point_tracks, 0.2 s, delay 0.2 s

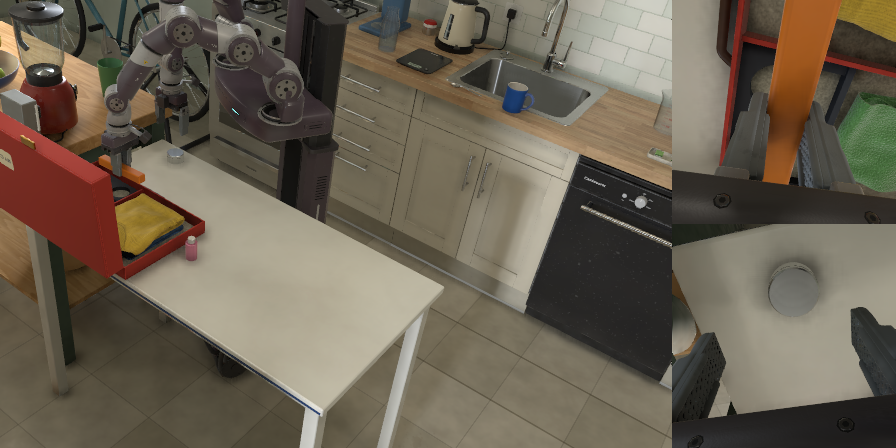R -526 -317 2272, -11 81 58, 80 42 -42, 94. L -623 -161 2059, -12 81 58, -54 44 -72, 25. Base. Camera 2048, 12 -81 -58
0: (170.4, 89.9, 2.203)
1: (158.7, 117.8, 2.297)
2: (183.8, 130.6, 2.248)
10: (118.4, 131.2, 1.990)
11: (115.0, 170.7, 2.043)
12: (126.7, 164.8, 2.075)
base: (0.000, 0.000, 0.000)

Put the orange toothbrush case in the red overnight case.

0: (170.3, 90.0, 2.202)
1: (158.7, 117.8, 2.296)
2: (183.7, 130.7, 2.248)
10: (112.1, 131.6, 1.995)
11: (111.6, 169.1, 2.057)
12: (117.1, 166.6, 2.071)
